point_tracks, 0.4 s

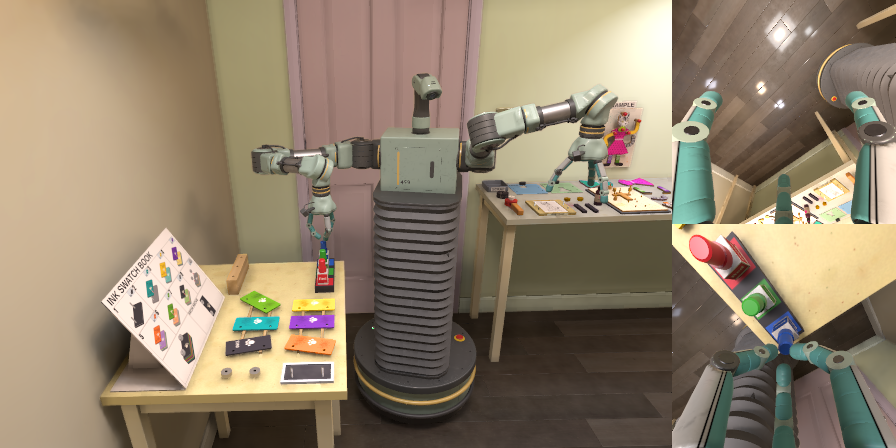R -42 39 1562, 4 92 39, -39 -35 85, 18, tips 0 -16 146, 14 8 146, -15 8 145. L 690 -98 1282, 4 92 40, -97 -7 25, 142, tips 0 82 147, 71 -41 147, -71 -41 147. Base. Camera 777, -4 -92 -39
0: (320.8, 201.6, 1.515)
1: (324.7, 236.5, 1.546)
2: (320.7, 232.4, 1.578)
3: (0.000, -0.016, 0.146)
4: (0.014, 0.008, 0.146)
5: (-0.015, 0.008, 0.145)
10: (587.9, 146.2, 1.235)
11: (549.0, 186.9, 1.302)
12: (612.3, 189.5, 1.262)
13: (0.000, 0.082, 0.147)
14: (0.071, -0.041, 0.147)
15: (-0.071, -0.041, 0.147)
base: (0.000, 0.000, 0.000)

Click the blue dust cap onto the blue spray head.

0: (328.4, 185.2, 1.491)
1: (334.5, 223.0, 1.505)
2: (325.7, 215.1, 1.572)
3: (0.000, -0.037, 0.147)
4: (0.032, 0.019, 0.147)
5: (-0.033, 0.019, 0.146)
10: (588.2, 146.4, 1.234)
11: (549.3, 187.1, 1.302)
12: (612.7, 189.8, 1.262)
